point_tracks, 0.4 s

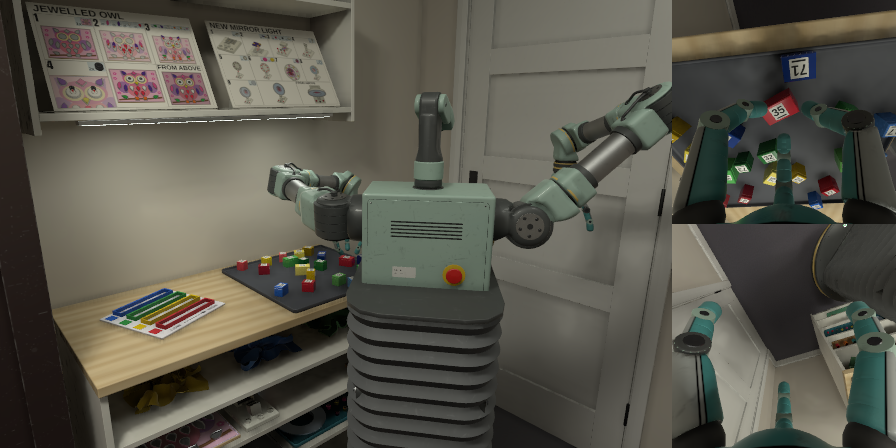R 626 4 1345, 1 97 25, -98 -4 19, 142, tips 0 -82 147, 71 41 147, -71 41 147. L 45 92 1713, 1 97 25, 90 10 -42, 45, tips 0 31 146, 26 -15 146, -26 -15 146. Base. Camera 584, -1 -97 -25
0: (562.2, 182.3, 1.315)
1: (588.6, 225.7, 1.329)
2: (527.0, 223.2, 1.360)
3: (0.000, -0.082, 0.147)
4: (0.071, 0.041, 0.147)
5: (-0.071, 0.041, 0.147)
10: (347.5, 216.0, 1.683)
11: (355.9, 249.7, 1.699)
12: (339.3, 247.4, 1.727)
13: (0.000, 0.031, 0.146)
14: (0.026, -0.015, 0.146)
15: (-0.026, -0.015, 0.146)
base: (0.000, 0.000, 0.000)

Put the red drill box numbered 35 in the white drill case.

0: (562.3, 182.3, 1.315)
1: (588.7, 225.7, 1.329)
2: (527.1, 223.3, 1.360)
10: (347.3, 219.4, 1.685)
11: (355.8, 253.0, 1.701)
12: (339.1, 250.7, 1.729)
14: (0.027, -0.015, 0.146)
15: (-0.027, -0.015, 0.146)
